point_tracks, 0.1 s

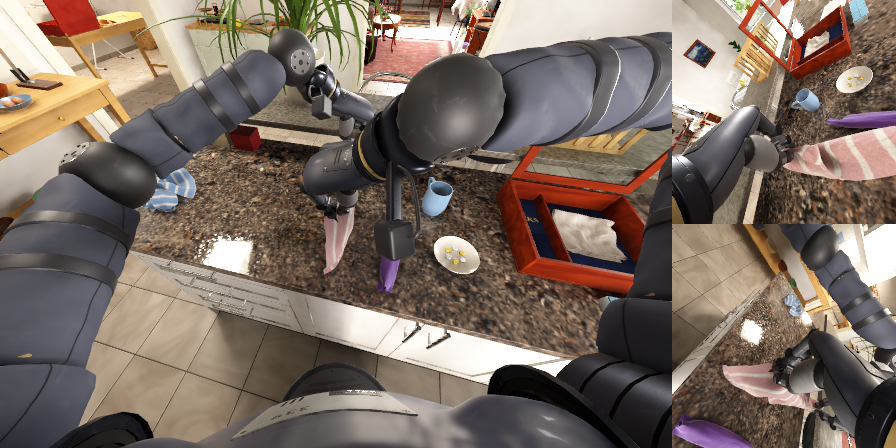R -2 -26 367, 9 34 93, -96 -21 17, 0, tips 15 37 125, 25 49 125, 7 50 127, -10 43 56, -22 42 51. L 50 -175 517, 8 51 86, -96 28 -8, 0, tips 14 -35 125, 23 -47 125, 7 -49 126, -10 -43 56, -22 -42 51. Base. Head -6 52. Camera 547, 0 -62 -78
0: (323.4, 163.7, 0.255)
1: (339.4, 208.2, 0.365)
2: (327.7, 205.8, 0.369)
3: (0.015, 0.037, 0.125)
4: (0.025, 0.049, 0.125)
5: (0.007, 0.050, 0.127)
6: (-0.010, 0.043, 0.056)
7: (-0.022, 0.042, 0.051)
10: (357.3, 95.3, 0.414)
11: (352.7, 148.3, 0.516)
12: (360.9, 146.1, 0.518)
13: (0.014, -0.035, 0.125)
14: (0.023, -0.047, 0.125)
15: (0.007, -0.049, 0.126)
16: (-0.010, -0.043, 0.056)
17: (-0.022, -0.042, 0.051)
base: (0.000, 0.000, 0.000)
head: (-0.099, 0.902)

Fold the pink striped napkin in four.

0: (314.4, 171.1, 0.267)
1: (332.5, 211.9, 0.377)
2: (321.2, 209.6, 0.381)
3: (0.016, 0.052, 0.121)
4: (0.022, 0.042, 0.123)
5: (0.006, 0.042, 0.123)
6: (-0.010, 0.044, 0.056)
7: (-0.021, 0.041, 0.052)
10: (351.2, 101.5, 0.425)
11: (347.8, 152.1, 0.527)
12: (355.9, 150.0, 0.529)
13: (0.016, -0.052, 0.119)
14: (0.022, -0.042, 0.123)
15: (0.005, -0.040, 0.122)
17: (-0.021, -0.041, 0.052)
